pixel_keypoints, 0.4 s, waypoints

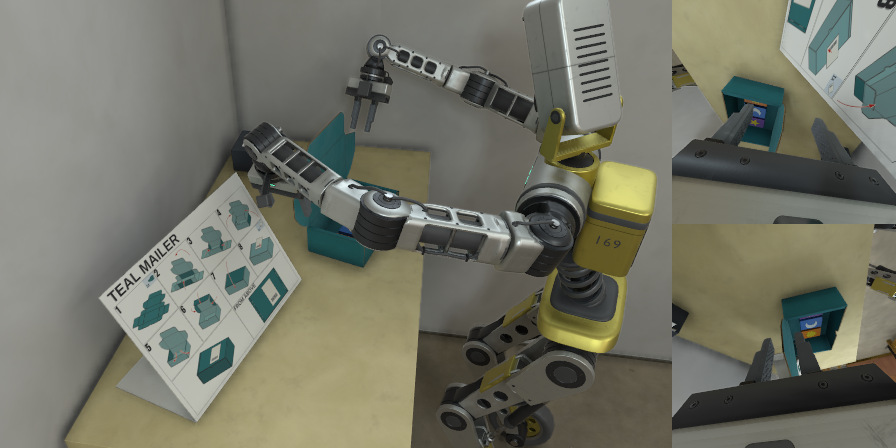R 67 -264 1578, -22 96 18, 91 27 -32, 30. L -105 -40 1289, 16 56 82, -91 -23 34, 82. Base. Camera 960, 0 -79 -62

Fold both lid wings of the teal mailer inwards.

R527299489510365488524370489 L448415527451462518469468533
